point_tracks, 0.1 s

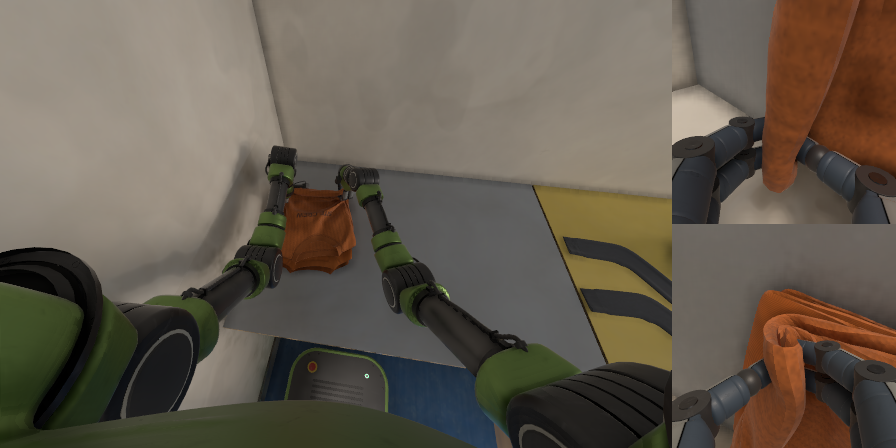R 22 -128 953, -18 32 93, 35 90 -25, 5, tips 0 -10 142, 12 12 145, -12 11 145. L -199 -136 959, -15 -2 99, -5 100 1, 2, tips 0 9 142, 12 -11 144, -12 -9 144. Base. Head 8 56. Camera 814, 0 -56 -83
0: (347.0, 176.2, 0.841)
1: (339.3, 188.6, 0.956)
2: (341.5, 194.0, 0.950)
3: (0.000, -0.010, 0.142)
4: (0.012, 0.012, 0.145)
5: (-0.012, 0.011, 0.145)
10: (284.1, 185.2, 0.841)
11: (285.7, 192.1, 0.959)
12: (286.0, 186.7, 0.959)
13: (0.000, 0.009, 0.142)
14: (0.012, -0.011, 0.144)
15: (-0.012, -0.009, 0.144)
base: (0.000, 0.000, 0.000)
head: (0.141, 0.978)

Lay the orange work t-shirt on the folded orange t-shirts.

0: (346.4, 175.6, 0.860)
1: (339.5, 189.8, 0.973)
2: (341.2, 194.0, 0.967)
3: (0.000, 0.013, 0.128)
4: (0.012, -0.008, 0.135)
5: (-0.012, -0.009, 0.135)
10: (285.3, 182.5, 0.856)
11: (286.6, 192.3, 0.974)
12: (286.9, 187.3, 0.975)
13: (0.000, -0.014, 0.128)
14: (0.012, 0.009, 0.136)
15: (-0.012, 0.009, 0.135)
